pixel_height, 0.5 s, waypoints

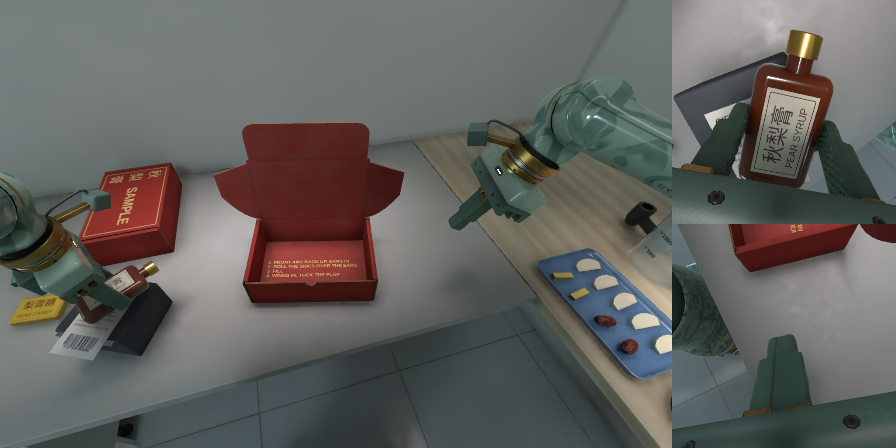R 206 361 331, -42 91 1, -2 -2 100, 0. L -360 419 236, 8 99 10, 74 1 -67, 56. Base. Head 0 48. Camera 549, 0 74 67, 100 0 0

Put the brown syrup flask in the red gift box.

R458220189500500500500 L236253130501449499494 B500500500
